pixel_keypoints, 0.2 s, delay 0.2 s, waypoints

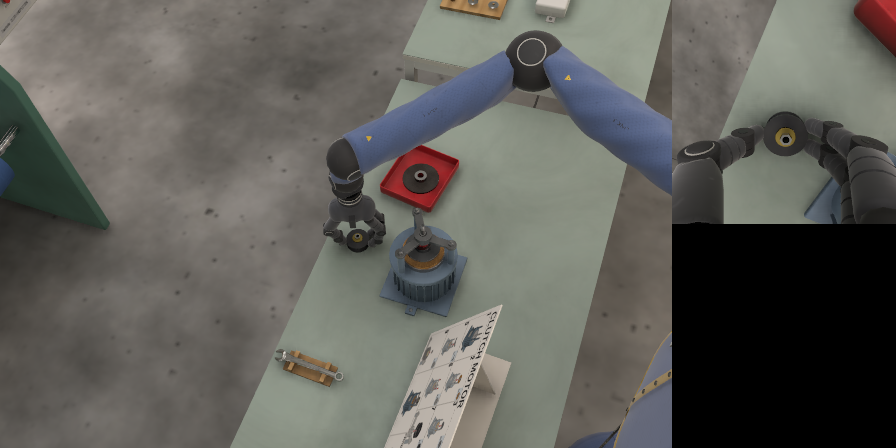R 52 34 1969, 11 54 84, 99 -9 -7, 51, tips 0 -37 177, 15 36 179, -15 37 178. Base. Camera 1700, -11 -54 -84

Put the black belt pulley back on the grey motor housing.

R515479500509521500530517500t500517494i500488497m500488497 B500500500
